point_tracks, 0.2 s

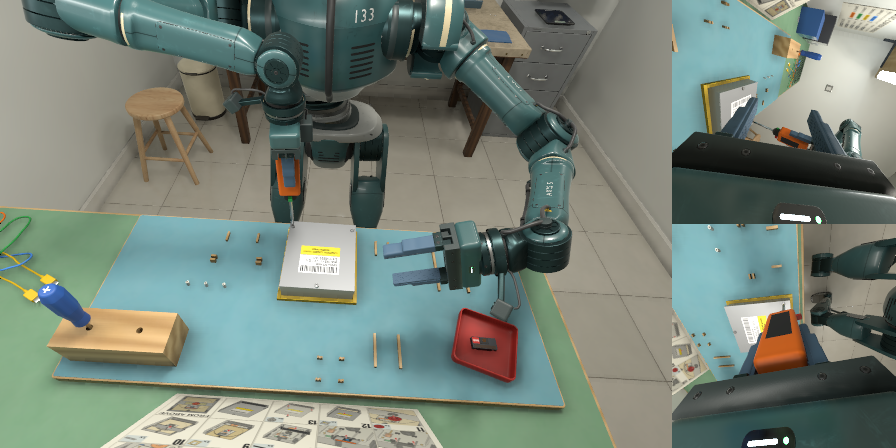R -88 -100 648, -4 65 76, -8 -76 64, 42. L 94 65 530, -95 17 25, -30 -63 -72, 70. Base. Camera 662, 4 -64 -77
0: (283.8, 114.6, 0.557)
1: (288.5, 181.7, 0.628)
2: (288.7, 160.1, 0.668)
10: (476.7, 253.5, 0.500)
11: (389.8, 248.2, 0.498)
12: (399.9, 279.6, 0.563)
base: (0.000, 0.000, 0.000)

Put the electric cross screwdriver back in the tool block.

0: (280.2, 103.9, 0.537)
1: (285.2, 172.7, 0.612)
2: (285.6, 154.3, 0.645)
10: (476.6, 253.4, 0.500)
11: (389.8, 248.1, 0.498)
12: (399.9, 279.5, 0.563)
